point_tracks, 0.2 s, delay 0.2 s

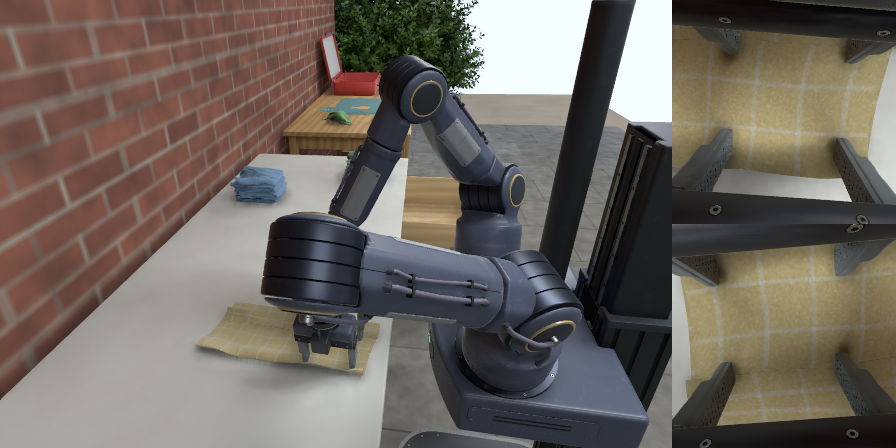R 6 233 951, 1 93 38, -97 -8 21, 85. L -14 270 877, 7 78 63, 97 9 -21, 85. Base. Camera 1457, -3 -89 -46
0: (337.1, 281.7, 0.905)
1: (361.2, 332.9, 0.940)
2: (314.4, 326.8, 0.962)
10: (323.1, 319.1, 0.802)
11: (353.7, 361.2, 0.866)
12: (303.1, 353.0, 0.889)
base: (0.000, 0.000, 0.000)

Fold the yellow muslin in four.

0: (338.7, 279.4, 0.917)
1: (362.5, 330.0, 0.951)
2: (316.3, 324.1, 0.973)
10: (323.5, 319.6, 0.803)
11: (353.8, 361.9, 0.867)
12: (303.2, 353.4, 0.889)
